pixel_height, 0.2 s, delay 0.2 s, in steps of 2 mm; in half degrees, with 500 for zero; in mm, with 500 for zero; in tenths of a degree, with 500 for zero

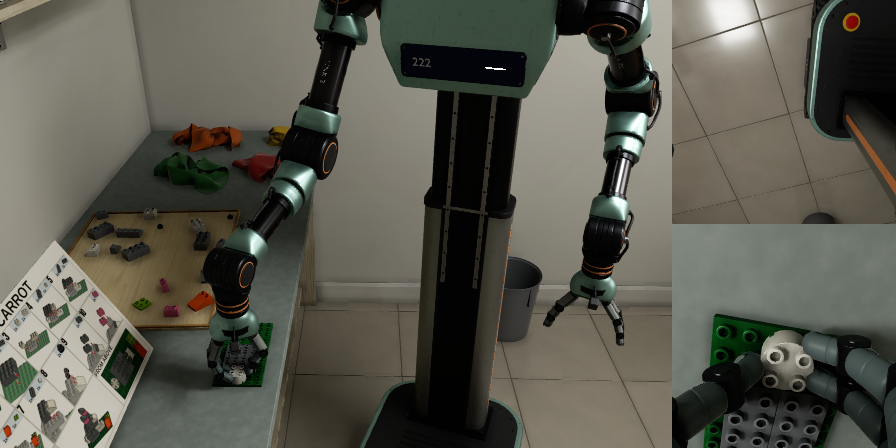R -204 851 957, -3 100 2, -98 -3 -22, 22, tips 0 -20 144, 12 18 146, -12 19 146. L 525 894 1124, 0 100 0, -93 0 38, 126, tips 0 75 145, 12 -74 147, -12 -74 147. Base. Camera 1681, -1 49 87, 100 2 0

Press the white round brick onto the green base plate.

R237369415500500500505t500497500i500503500m500503500 L583327394 B500500500
